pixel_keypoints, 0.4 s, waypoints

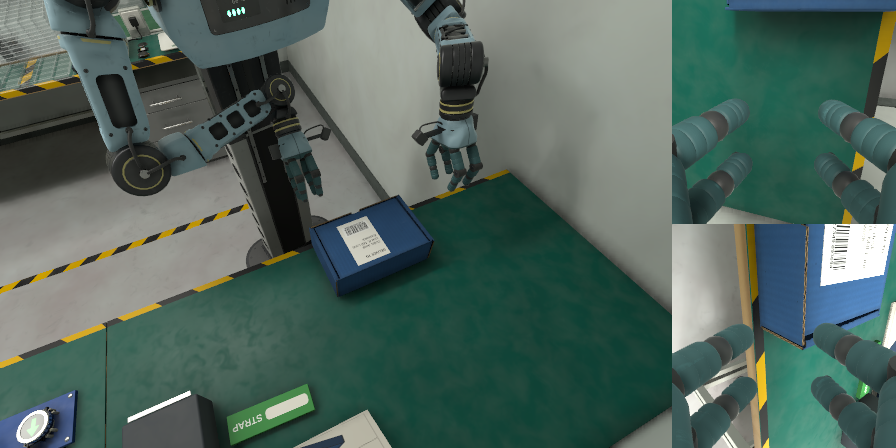R -62 -73 738, 30 93 24, 28 15 -95, 33, tips 18 -25 131, 19 25 131, -19 25 131, -19 -25 131. L 244 -102 685, 15 77 62, -37 -53 76, 39, tips 19 27 131, 19 -28 131, -19 -28 131, -19 28 131. Base. Camera 659, -5 -61 -79

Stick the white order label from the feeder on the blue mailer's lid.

done
